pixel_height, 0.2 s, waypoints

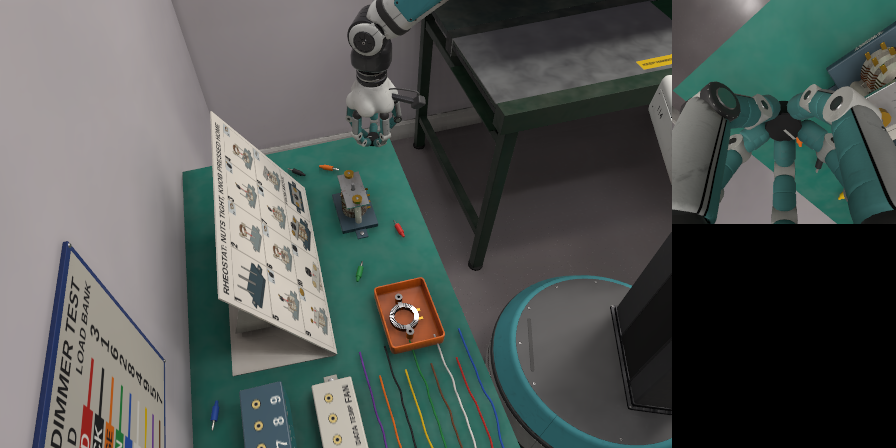R 24 763 843, 0 100 0, -98 0 -19, 21, tips 0 -19 145, 17 -6 146, 11 15 145, -10 15 146, -18 -5 146. Camera 884, -6 78 62, 100 7 0

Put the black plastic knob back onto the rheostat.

R357161122499502500485t500523484i467511474m481473475r518471475l532510476
